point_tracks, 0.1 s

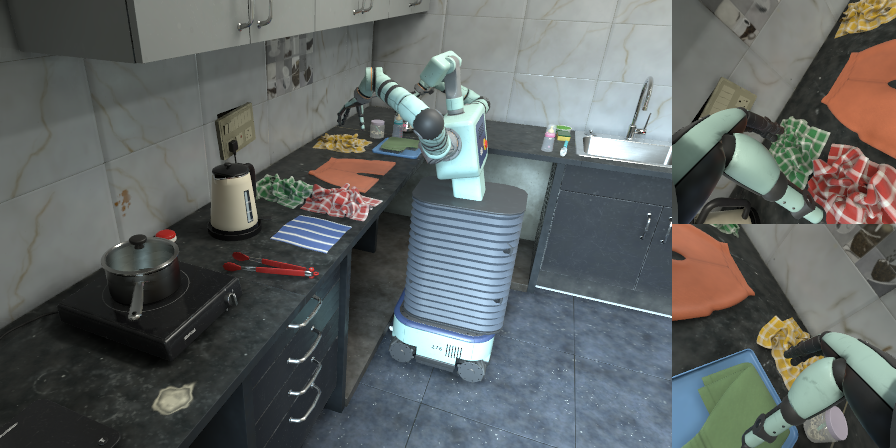R 347 -537 2390, -3 90 43, -100 -4 2, 81, tips 13 -10 103, 18 89 104, 3 90 105. L 59 -356 1765, -2 89 45, 74 31 -59, 81, tips 13 10 103, 18 -89 104, 3 -89 105. Base. Camera 1597, 2 -89 -45
0: (408.3, 88.1, 2.338)
1: (416.2, 113.5, 2.389)
2: (395.6, 112.7, 2.391)
3: (0.013, -0.010, 0.103)
4: (0.018, 0.089, 0.104)
5: (0.003, 0.090, 0.105)
10: (352.4, 90.6, 1.711)
11: (362.0, 127.1, 1.735)
12: (340.8, 121.7, 1.795)
13: (0.013, 0.010, 0.103)
14: (0.018, -0.089, 0.104)
15: (0.003, -0.089, 0.105)
base: (0.000, 0.000, 0.000)

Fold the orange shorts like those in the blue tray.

0: (406.9, 89.0, 2.355)
1: (414.3, 114.6, 2.403)
2: (393.9, 113.4, 2.403)
10: (352.5, 90.7, 1.711)
11: (362.1, 127.2, 1.735)
12: (340.9, 121.8, 1.795)
